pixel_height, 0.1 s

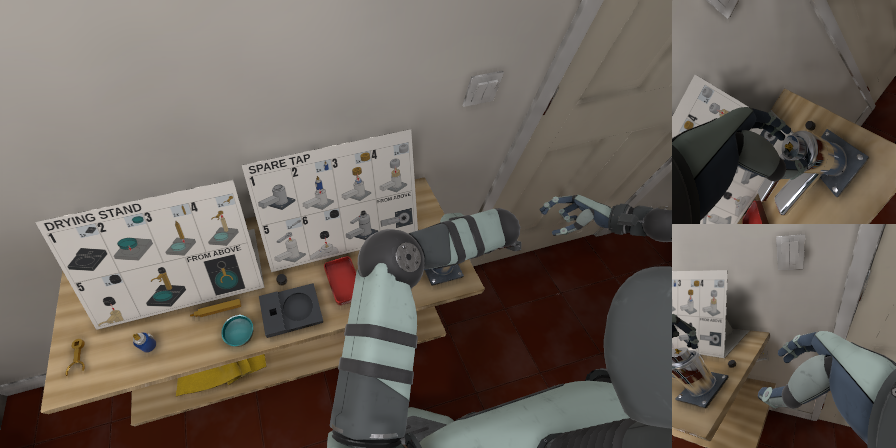R 486 741 503, -76 64 -8, -11 -1 99, 50, tips 13 8 104, 20 71 105, 5 71 105, -8 34 55. L 257 774 472, 0 100 0, 9 0 -100, 41, tips 13 -14 104, 20 -68 105, 5 -68 105, -8 -33 55. Base. Camera 909, -2 83 56, 100 3 0

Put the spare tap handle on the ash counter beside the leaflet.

R551220168500500500499t500500500i500500500m500500500r500500500 L451241132500500500504t500504500i500499500m500499500r500500501 B500500500
